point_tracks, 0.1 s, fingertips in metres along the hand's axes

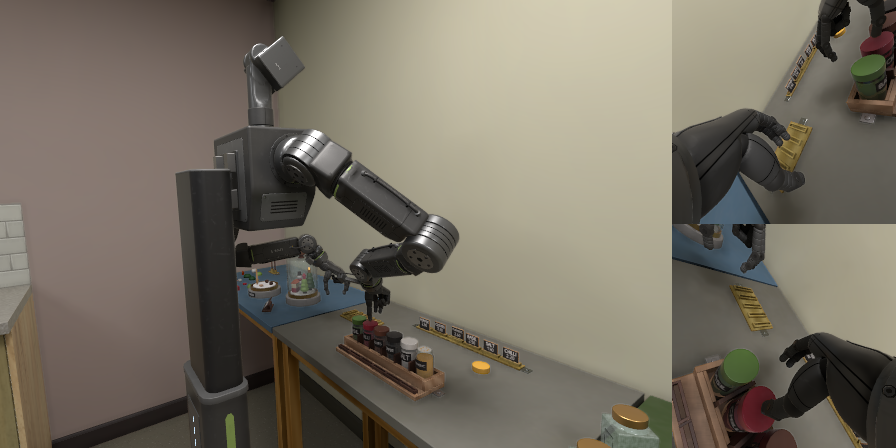R 118 275 1127, 3 99 13, 44 -13 89, 56, tips 13 5 104, 20 73 105, 6 74 105, -8 34 55, -18 33 50. L 0 241 1311, 4 99 11, -100 4 -6, 45, tips 13 -10 105, 20 -68 105, 6 -68 106, -9 -34 55, -18 -33 50. Base. Camera 1341, -3 -99 -11
0: (372.7, 274.4, 1.111)
1: (368.8, 316.7, 1.093)
2: (377.3, 308.2, 1.160)
3 thumb: (0.013, 0.005, 0.104)
4 index: (0.020, 0.073, 0.105)
5 middle: (0.006, 0.074, 0.105)
6 ring: (-0.008, 0.034, 0.055)
7 little: (-0.018, 0.033, 0.050)
10: (333.8, 257.4, 1.298)
11: (326.0, 290.8, 1.309)
12: (344.1, 289.8, 1.313)
13 thumb: (0.013, -0.010, 0.105)
14 index: (0.020, -0.068, 0.105)
15 middle: (0.006, -0.068, 0.106)
16 ring: (-0.009, -0.034, 0.055)
17 little: (-0.018, -0.033, 0.050)
base: (0.000, 0.000, 0.000)

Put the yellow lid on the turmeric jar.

0: (382.6, 270.5, 1.096)
1: (377.4, 313.9, 1.074)
2: (388.4, 304.4, 1.150)
3 thumb: (0.013, -0.001, 0.104)
4 index: (0.020, 0.079, 0.105)
5 middle: (0.006, 0.080, 0.105)
6 ring: (-0.008, 0.033, 0.055)
10: (333.8, 257.4, 1.298)
11: (325.9, 290.9, 1.309)
12: (344.1, 289.8, 1.313)
14 index: (0.020, -0.067, 0.105)
16 ring: (-0.009, -0.034, 0.056)
17 little: (-0.018, -0.032, 0.050)
